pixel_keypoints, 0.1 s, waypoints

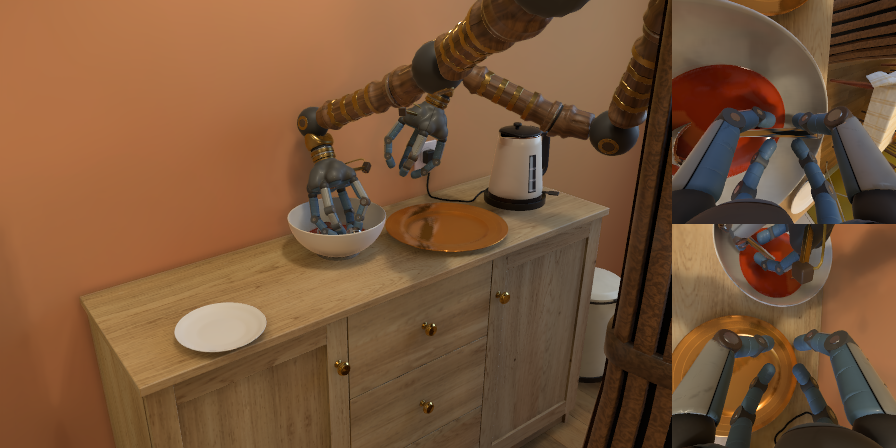R 181 -151 1708, -40 86 32, 7 -32 95, 46, tips 0 -33 179, 33 0 179, 0 33 179, -33 0 179. L 23 14 1589, 29 95 -12, 89 -31 -34, 40, tips 0 30 178, 30 0 179, 0 -30 179, -30 0 179. Camera 1526, -3 -92 -40

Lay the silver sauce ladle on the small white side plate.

R587353500567419498566409502t500500500i500500500m500500500r500500500 L495438499518501500499512498i500500500m499498500r500500500
